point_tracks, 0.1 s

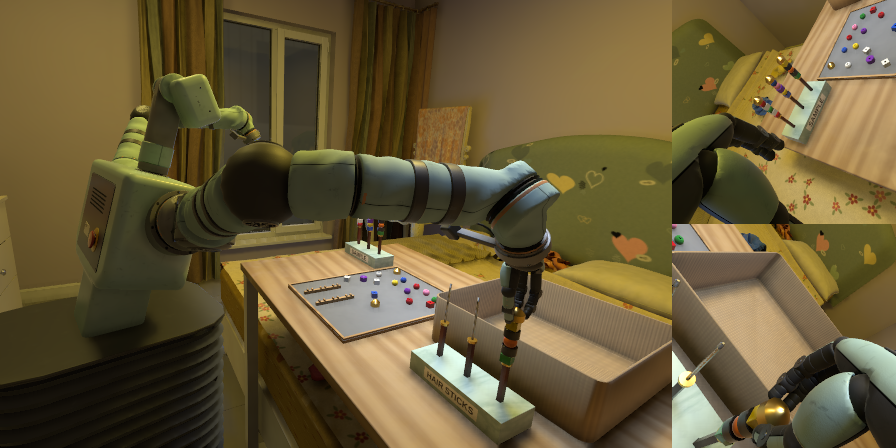R 264 130 528, -5 97 23, 77 -11 63, 21, tips 13 22 104, 18 55 105, 3 56 105. L -244 -179 1257, -5 97 23, -100 -4 -5, 81, tips 13 10 103, 18 -89 104, 3 -90 105. Base. Camera 1209, 5 -97 -23
0: (528.2, 232.6, 0.500)
1: (507.5, 314.9, 0.515)
2: (520.0, 307.4, 0.541)
3: (0.013, 0.022, 0.104)
4: (0.018, 0.055, 0.105)
5: (0.003, 0.056, 0.105)
10: (265.6, 136.8, 1.229)
11: (251.1, 171.3, 1.254)
12: (279.9, 172.6, 1.259)
13: (0.013, 0.010, 0.103)
14: (0.018, -0.089, 0.104)
15: (0.003, -0.090, 0.105)
base: (0.000, 0.000, 0.000)

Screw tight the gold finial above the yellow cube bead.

0: (527.9, 232.5, 0.500)
1: (509.7, 313.3, 0.520)
2: (517.3, 308.8, 0.536)
3: (0.014, 0.031, 0.102)
4: (0.018, 0.050, 0.104)
5: (0.003, 0.054, 0.104)
10: (265.5, 136.8, 1.229)
11: (251.0, 171.3, 1.254)
12: (279.8, 172.6, 1.259)
